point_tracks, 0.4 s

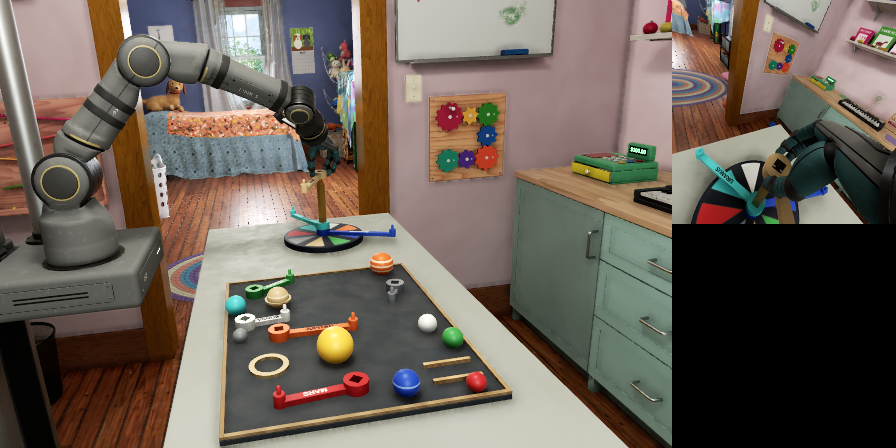R -40 -129 1263, -21 80 56, 77 -22 60, 27, tips 12 20 104, 18 59 105, 3 59 105. Base. Camera 421, -5 -96 -29
0: (328.2, 125.4, 1.196)
1: (310.7, 171.7, 1.249)
2: (325.9, 168.6, 1.277)
3: (0.012, 0.020, 0.104)
4: (0.018, 0.059, 0.105)
5: (0.003, 0.059, 0.105)
base: (0.000, 0.000, 0.000)

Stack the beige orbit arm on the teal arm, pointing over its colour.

0: (328.8, 140.3, 1.207)
1: (314.2, 185.3, 1.264)
2: (324.4, 183.0, 1.283)
3: (0.015, 0.039, 0.098)
4: (0.017, 0.045, 0.101)
5: (0.003, 0.053, 0.103)
